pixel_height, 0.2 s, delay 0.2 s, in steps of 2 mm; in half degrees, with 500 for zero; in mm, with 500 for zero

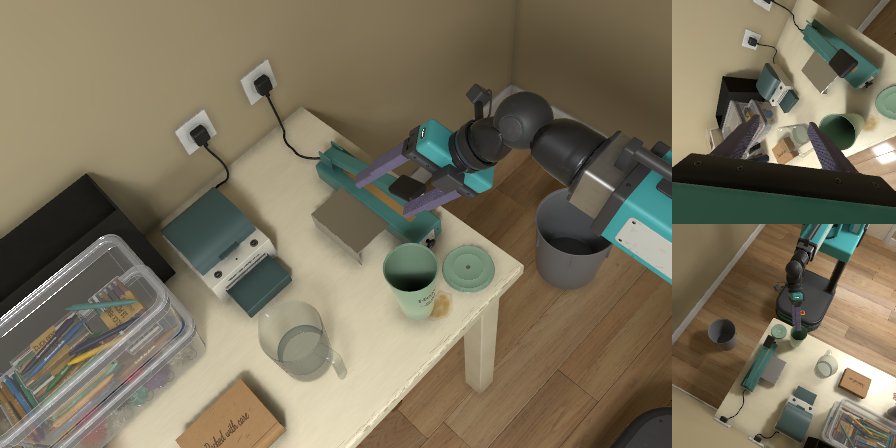R -71 814 563, -72 68 13, 66 73 -16, 90. Camera 1919, -16 83 53, 98 19 0

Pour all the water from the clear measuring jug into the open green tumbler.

R371231536522478484500
